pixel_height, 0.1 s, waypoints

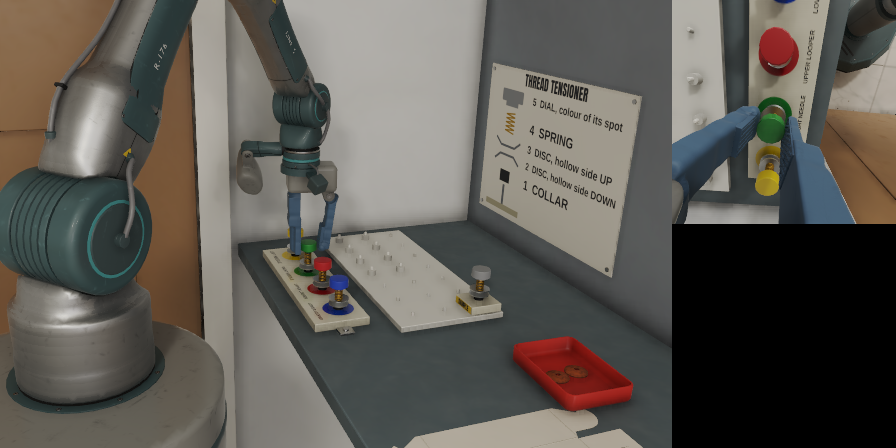R -51 454 1168, 0 100 -1, -99 0 -15, 28. Base. Camera 517, 1 33 94, 100 -2 0

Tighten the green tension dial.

R301243062501584499472 B500500500
